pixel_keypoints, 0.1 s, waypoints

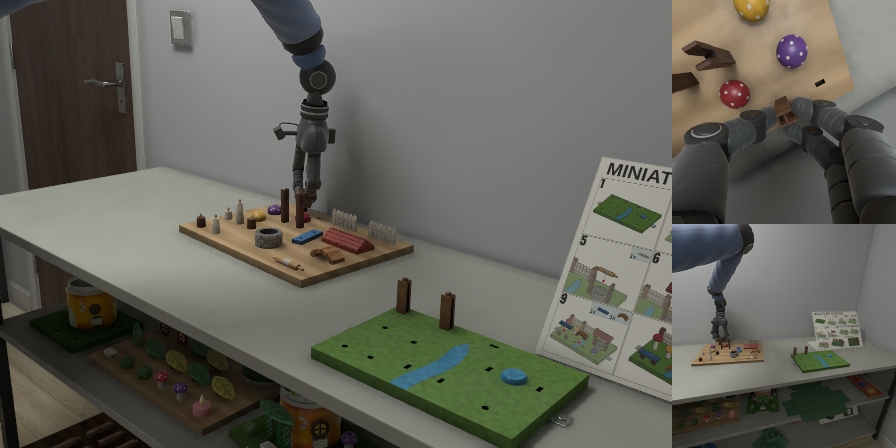R -65 -65 1592, -10 92 37, -21 -39 90, 8, tips 0 -18 177, 15 16 178, -15 10 178. Base. Camera 475, 2 -95 -30

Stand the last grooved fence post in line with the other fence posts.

R475378500471458502469453498t500508497i500495499m500497498 B500501500
